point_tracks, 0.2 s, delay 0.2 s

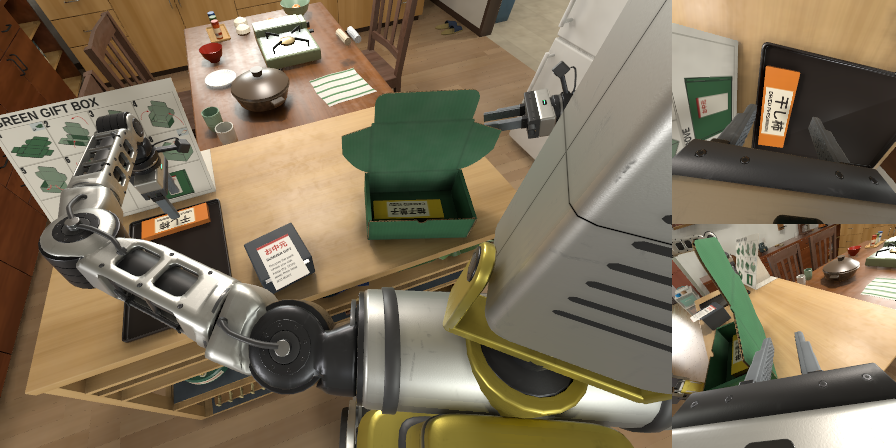R 359 -240 733, -90 5 44, 24 -78 57, 30. L -396 -56 763, 6 58 81, 30 77 -57, 74. Base. Camera 662, -5 -58 -81
0: (550.0, 110.0, 0.680)
1: (489.0, 127.1, 0.719)
2: (488.1, 114.3, 0.747)
10: (145.3, 164.0, 0.665)
11: (172.5, 214.6, 0.736)
12: (172.4, 186.7, 0.789)
base: (0.000, 0.000, 0.000)

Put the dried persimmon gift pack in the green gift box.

0: (550.1, 109.7, 0.680)
1: (489.1, 126.9, 0.718)
2: (488.2, 114.0, 0.747)
10: (138.0, 172.5, 0.687)
11: (165.5, 220.6, 0.758)
12: (164.3, 193.2, 0.811)
